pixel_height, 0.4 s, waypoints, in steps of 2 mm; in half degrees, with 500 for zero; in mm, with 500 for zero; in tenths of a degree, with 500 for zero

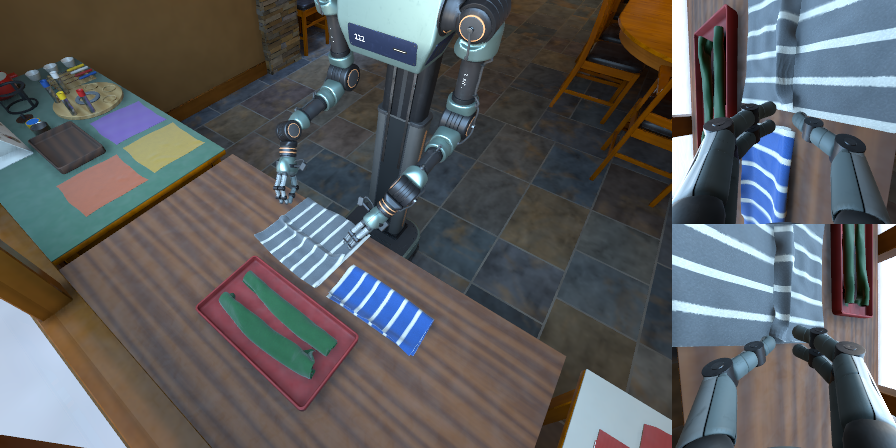R -174 871 800, -4 73 -69, -49 -61 -62, 18, tips 0 -18 146, 12 17 147, -12 17 147. L 50 871 614, -62 74 -25, 49 62 62, 18, tips 0 18 146, 12 -16 147, -12 -17 147. Base. Camera 1724, 0 78 62, 100 0 0

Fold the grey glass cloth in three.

R303202402521500482499t500500500i500500500m500500500 L356236402520497480500t500500500i500499500m500500500 B500500500
